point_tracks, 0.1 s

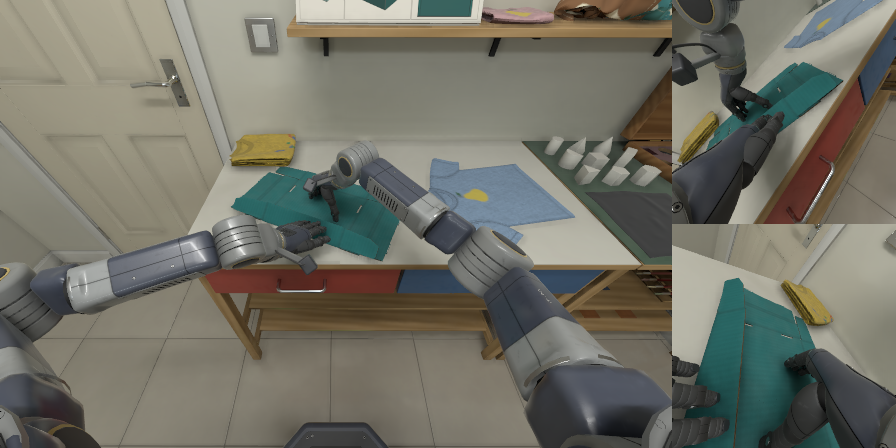R -35 -51 749, -1 68 73, -58 -60 55, 96, tips 15 -11 122, 21 106 124, 4 110 125, -13 107 122, -28 104 102. L -81 91 620, 2 66 75, -42 69 -59, 31, tips 55 -104 74, 26 -144 97, 4 -156 99, -18 -145 97, -40 -123 85. Base. Head 0 46. Camera 1316, 0 -70 -72
0: (321.5, 170.1, 0.661)
1: (334.4, 217.1, 0.717)
2: (311.9, 194.0, 0.781)
3: (0.015, -0.011, 0.122)
4: (0.021, 0.106, 0.124)
5: (0.004, 0.110, 0.125)
6: (-0.013, 0.107, 0.122)
7: (-0.028, 0.104, 0.102)
10: (293.4, 228.9, 0.530)
11: (295.2, 270.2, 0.605)
12: (305.9, 253.5, 0.635)
13: (0.055, -0.104, 0.074)
14: (0.026, -0.144, 0.097)
15: (0.004, -0.156, 0.099)
16: (-0.018, -0.145, 0.097)
17: (-0.040, -0.123, 0.085)
base: (0.000, 0.000, 0.000)
head: (-0.001, 0.799)

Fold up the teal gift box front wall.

0: (321.8, 174.7, 0.671)
1: (334.1, 220.3, 0.726)
2: (313.3, 199.1, 0.788)
3: (0.018, -0.007, 0.123)
5: (0.005, 0.096, 0.127)
10: (294.0, 228.1, 0.536)
11: (295.2, 269.7, 0.609)
12: (305.8, 253.6, 0.640)
14: (0.026, -0.144, 0.096)
15: (0.005, -0.157, 0.096)
17: (-0.040, -0.125, 0.084)
head: (-0.001, 0.797)
